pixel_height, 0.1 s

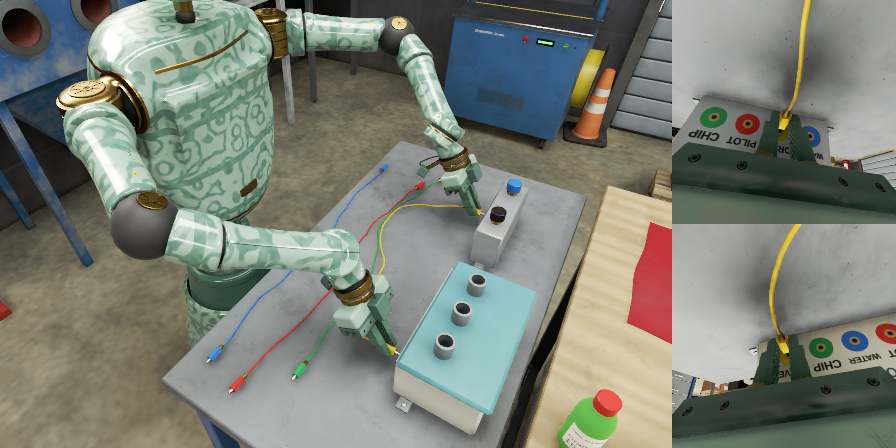R 79 701 453, 43 86 -27, 55 -1 84, 13. L 326 701 837, 43 86 -28, 54 0 84, 13. Base. Camera 747, -1 67 75, 100 2 0

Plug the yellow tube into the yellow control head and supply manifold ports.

R387345046500500500487 L474208045500500500487 B500500500
